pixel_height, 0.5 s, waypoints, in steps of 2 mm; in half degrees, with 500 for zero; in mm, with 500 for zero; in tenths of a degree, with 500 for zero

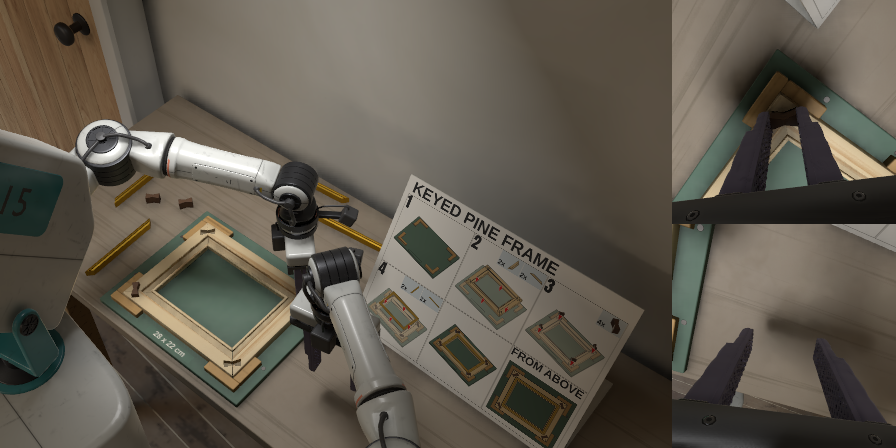R -11 1132 678, 0 100 0, 87 0 -48, 64. L -71 1167 875, 0 100 0, 10 0 -100, 27. Base. Camera 2071, -1 75 66, 100 1 0

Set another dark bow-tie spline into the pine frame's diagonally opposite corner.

R335370470 L301288448500500500473 B500500500
